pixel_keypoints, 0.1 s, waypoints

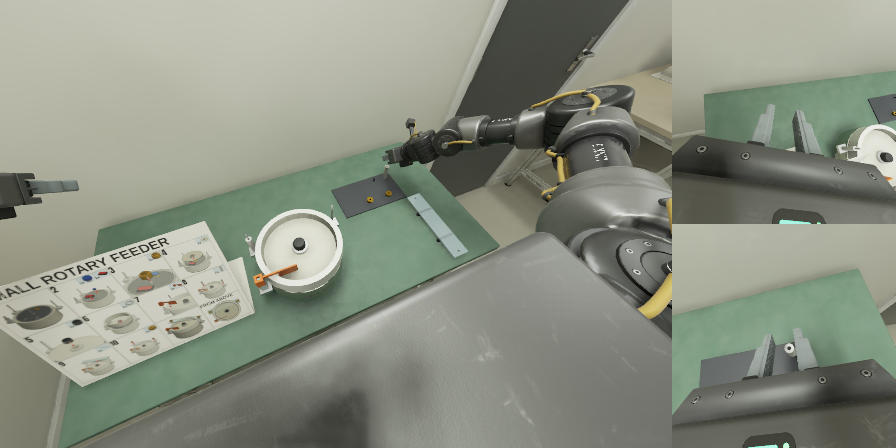R 201 -254 843, -29 -16 94, 92 -33 23, 27. L -517 -71 417, -1 -23 97, 100 -1 1, 27. Base. Camera 1476, 0 -56 -83

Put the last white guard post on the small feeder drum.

R571392504547401504557397504 L129450499
